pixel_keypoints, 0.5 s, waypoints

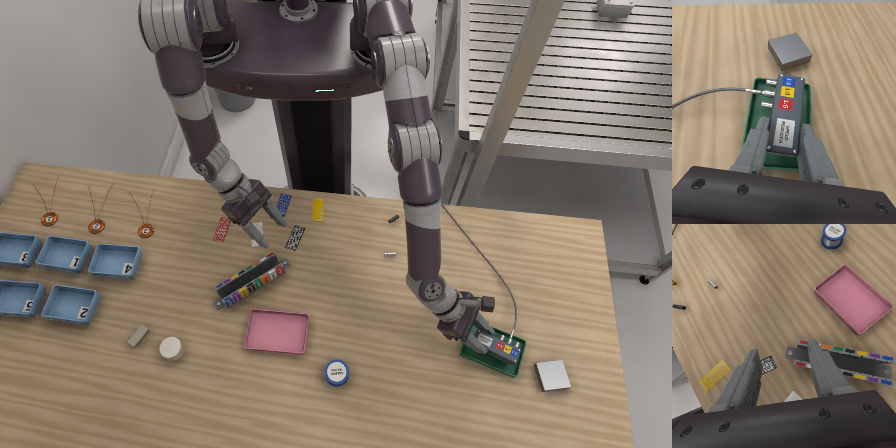R -147 18 1120, 49 68 55, -57 72 -38, 55. L 323 253 1086, 65 61 45, -47 79 -40, 36. Camera 1130, -2 -48 -88

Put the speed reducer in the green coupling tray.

R404454500445493500425528500 L614630509640686511647659507
